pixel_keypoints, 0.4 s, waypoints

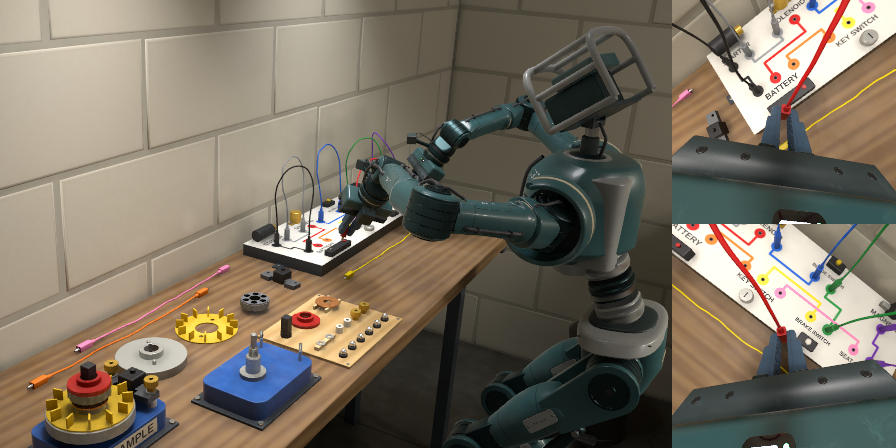R 174 -79 1997, -63 72 29, -30 -57 77, 11. L 25 12 1743, -42 58 70, 91 24 35, 11. Base. Camera 1523, 6 -94 -34

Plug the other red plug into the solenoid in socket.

R579416479544463476542458473 L534465497514501503506501504 B500500500
